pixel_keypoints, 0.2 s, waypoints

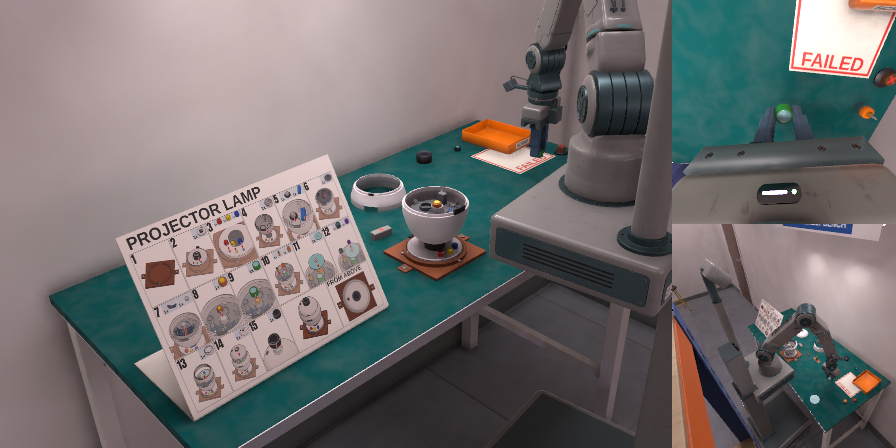R 483 -178 1746, 6 88 48, 63 -41 66, 24. Base. Camera 790, -5 -88 -48

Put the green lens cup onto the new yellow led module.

R691315469685390475690386466 B500500500
